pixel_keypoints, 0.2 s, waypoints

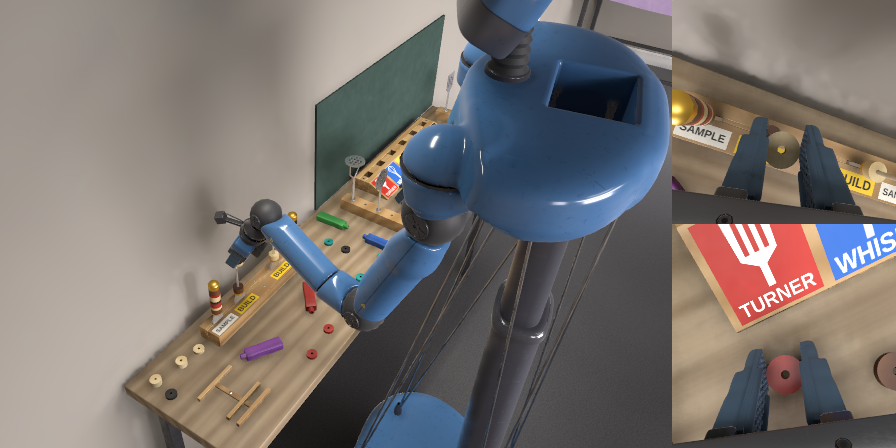R 231 -94 2120, -35 42 84, 75 -41 52, 28. L -262 88 1595, -44 49 75, 40 -65 65, 28. Base. Camera 1296, 3 -77 -64

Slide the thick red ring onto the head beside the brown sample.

R581433500563460503567456497 L413517503400544497396553508 B500500500
